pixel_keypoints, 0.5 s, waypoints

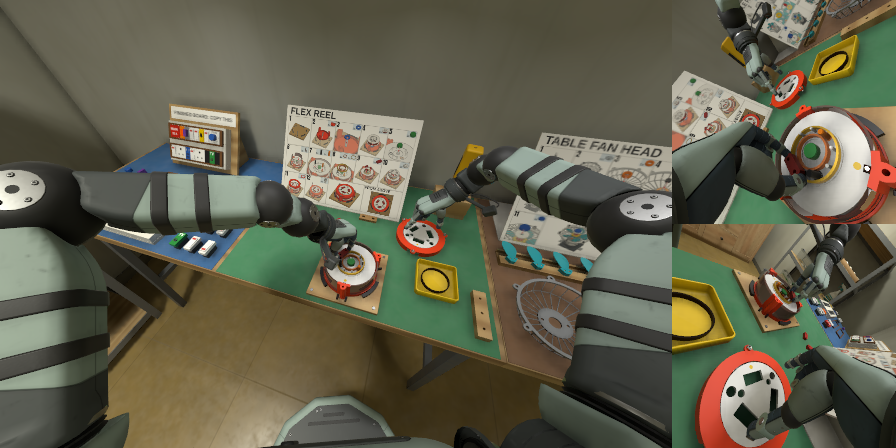R 247 6 636, -1 69 73, -100 2 -3, 55, tips 13 -7 104, 12 86 105, 5 37 62, -8 34 55. L 19 69 557, 2 69 72, -75 49 -45, 16, tips 13 -19 104, 13 -57 106, 5 -38 53, -8 -36 47. Base. Camera 520, 0 -69 -72

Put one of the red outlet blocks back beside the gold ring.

R599452500599501500571502500i500499500m500500500r500500500 L507491503499549498513534506t500507500i500492500m500500502r500500502 B500500500
